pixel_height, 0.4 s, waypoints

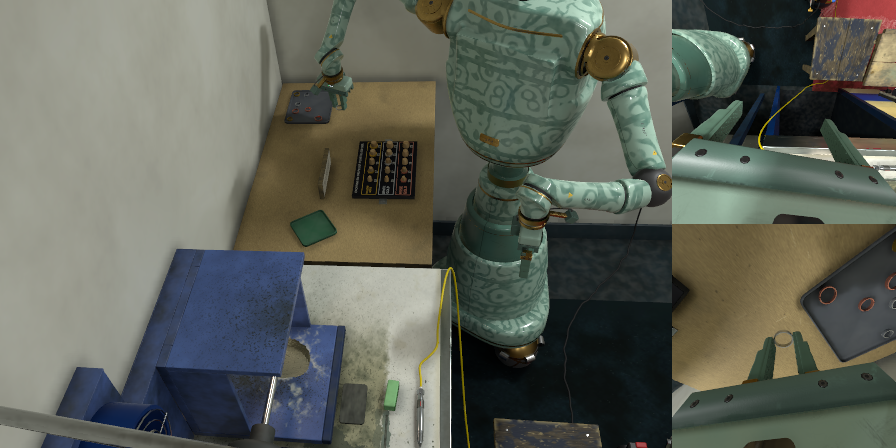R -113 1286 1791, 7 99 14, -86 -1 52, 26. L 348 1219 1022, 1 100 0, -31 0 -95, 110. Base. Camera 1358, -7 72 69, 100 10 0

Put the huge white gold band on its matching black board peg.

R369121070499499500474 L526254139 B500500500
